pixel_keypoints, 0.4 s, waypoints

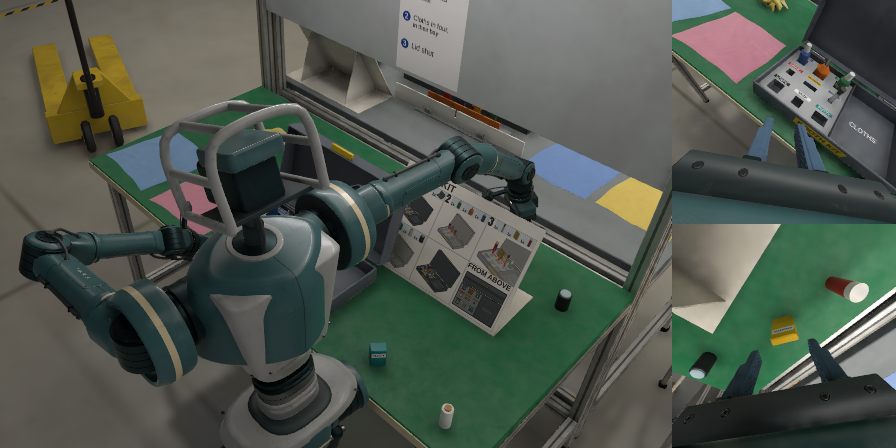R 509 13 1809, 19 72 67, -17 -65 74, 65. L -324 52 1699, 26 6 96, 95 17 -27, 30. Base. Camera 2094, 1 -76 -65

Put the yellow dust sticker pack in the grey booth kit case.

R681458500688522500676492500 L353526500 B500500500
